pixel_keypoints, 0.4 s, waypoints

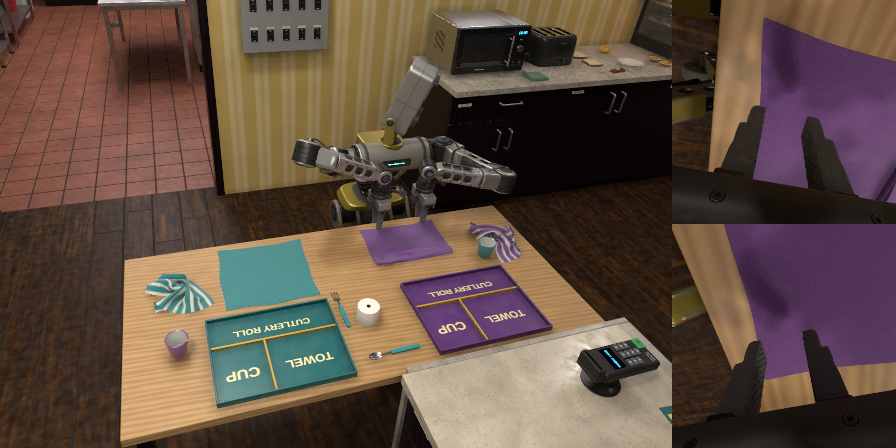R 152 -3 1951, -4 82 58, 30 56 -77, 32. L 321 -27 1997, -4 81 58, 29 56 -77, 32. Base. Camera 1178, 4 -81 -58

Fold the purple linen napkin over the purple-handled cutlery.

R543458502537492502542504502 L587449501 B500500500
